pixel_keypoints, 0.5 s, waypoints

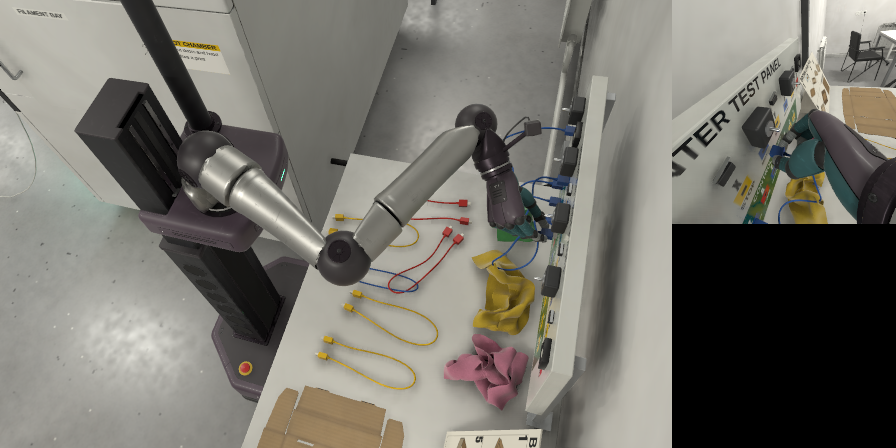R 390 12 1062, 75 52 41, -30 82 -48, 5, tips 16 33 125, 16 61 126, 7 45 62, -10 43 56, -22 42 50. Base. Camera 1276, -14 -50 -85

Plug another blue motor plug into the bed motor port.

R669460495709502495708515499t500510497i502489497m500500501r500499501l501500501
